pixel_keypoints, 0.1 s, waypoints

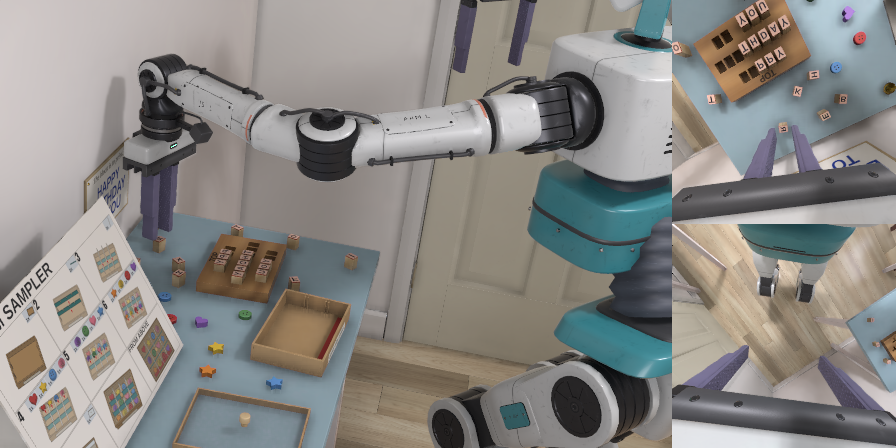R 275 -295 1804, -12 88 45, -80 18 -57, 128. L -291 5 1625, -12 88 45, -47 35 -81, 29. Base. Camera 817, 12 -88 -45

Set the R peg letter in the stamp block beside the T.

R662159500 L325410502313518502331502502 B500500500
